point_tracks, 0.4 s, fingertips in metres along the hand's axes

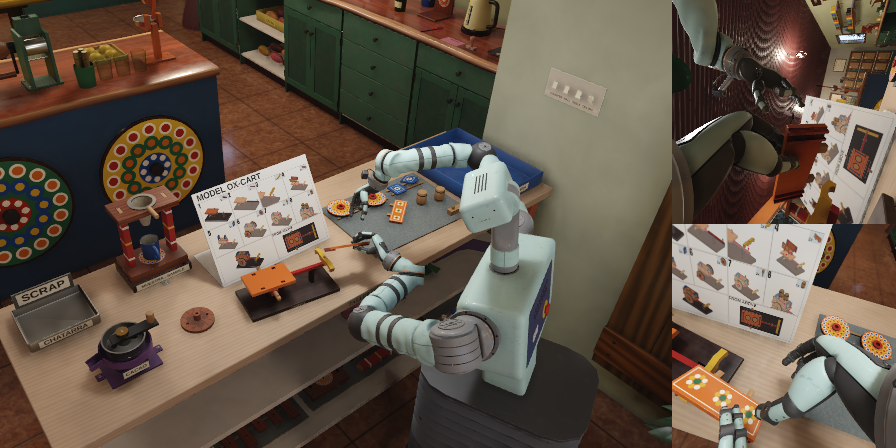R 66 -27 1871, -24 97 4, -45 -14 88, 41, tips 13 2 104, 13 75 106, 5 37 62. L 63 64 1841, -89 7 46, 9 100 3, 3, tips 13 -32 105, 18 -47 106, 3 -48 105. Base. Camera 2088, 4 -80 -60
0: (365.0, 177.1, 1.867)
1: (360.7, 215.6, 1.844)
2: (351.4, 213.1, 1.898)
3 thumb: (0.013, 0.002, 0.104)
4 index: (0.013, 0.075, 0.106)
5 middle: (0.005, 0.037, 0.062)
10: (391.3, 241.6, 1.786)
11: (355.5, 247.4, 1.842)
12: (354.9, 239.9, 1.841)
13 thumb: (0.013, -0.032, 0.105)
14 index: (0.018, -0.047, 0.106)
15 middle: (0.003, -0.048, 0.105)
base: (0.000, 0.000, 0.000)

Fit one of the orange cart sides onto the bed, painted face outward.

0: (383.2, 166.1, 1.933)
1: (374.2, 202.6, 1.919)
2: (366.1, 198.6, 1.974)
3 thumb: (0.013, 0.003, 0.104)
5 middle: (0.005, 0.037, 0.063)
10: (368.6, 225.2, 1.741)
11: (335.3, 240.4, 1.795)
12: (333.7, 234.1, 1.799)
13 thumb: (0.014, -0.041, 0.102)
14 index: (0.017, -0.041, 0.104)
15 middle: (0.003, -0.046, 0.105)
